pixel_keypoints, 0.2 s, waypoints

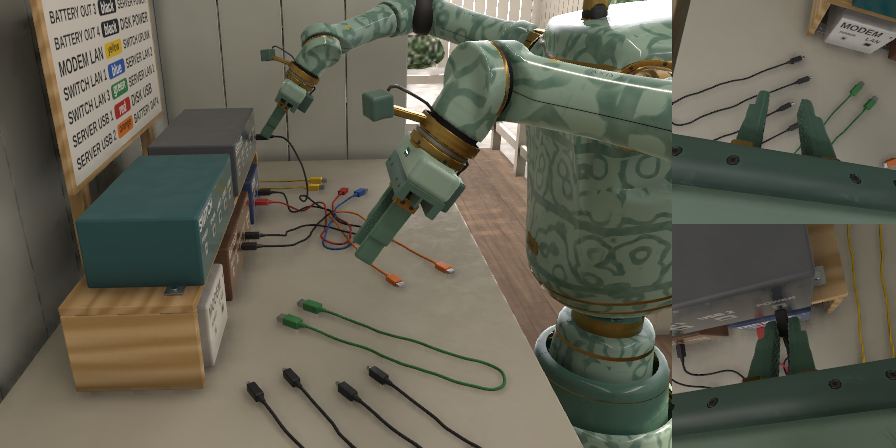R -145 -197 1330, -55 78 30, -2 -36 93, 11. L 34 21 679, -56 77 31, -1 -38 93, 30. Base. Camera 1324, -2 -92 -39

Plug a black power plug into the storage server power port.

R460291501430363504431360496 L595394501528514501530542501
